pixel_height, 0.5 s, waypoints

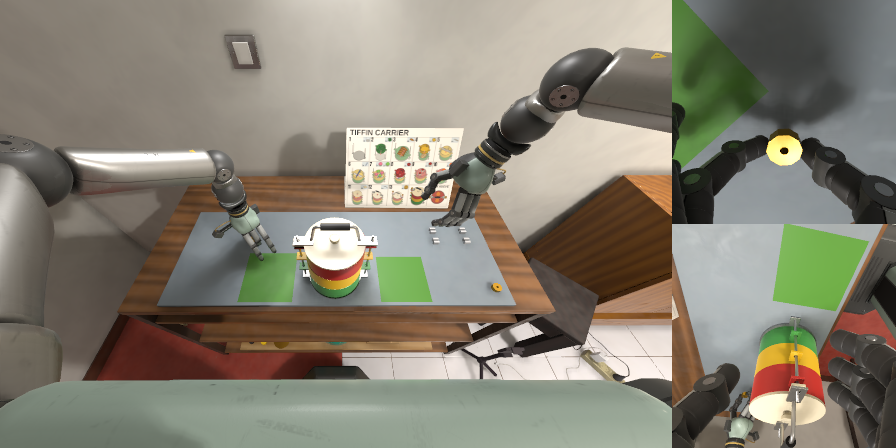R 245 418 375, -38 92 -4, 25 6 -97, 69, tips 0 -44 145, 23 43 146, 0 42 147, -23 42 147. L -284 650 441, 0 100 1, -70 0 72, 21, tips 0 21 145, 23 -80 144, 0 -18 146, -23 -88 140. Base. Head 0 52. Camera 701, 0 79 61, 100 0 0

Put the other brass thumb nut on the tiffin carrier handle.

R435207283500500500501t500500500i500500500m500500500r500500500 L264232141500532500485t500493497i500501501m500511496r500508504 B500500500 E501500
